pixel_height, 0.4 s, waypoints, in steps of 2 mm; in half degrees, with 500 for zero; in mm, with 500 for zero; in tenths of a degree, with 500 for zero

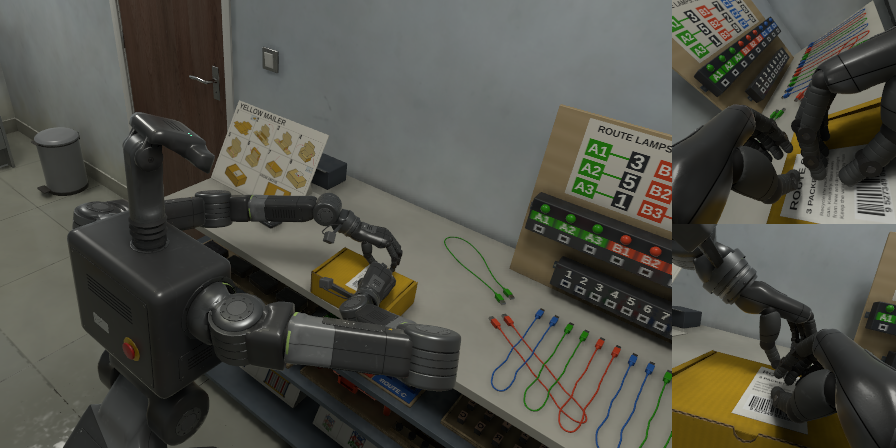R 143 865 1085, -3 67 74, 54 -62 57, 10, tips 16 38 123, 21 63 125, 4 63 125, -13 63 122, -28 65 109. L 191 859 1129, 37 92 -7, -91 38 18, 21, tips 15 -29 124, 21 -65 125, 4 -65 125, -12 -66 122, -28 -67 109. Base. Camera 1805, 4 54 84, 100 -7 0

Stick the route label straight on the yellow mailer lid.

R363282468499500501522t495478503m500500500l500501500 L384268470500500501512t499512502m500500500r500499500l500500500 B500500500
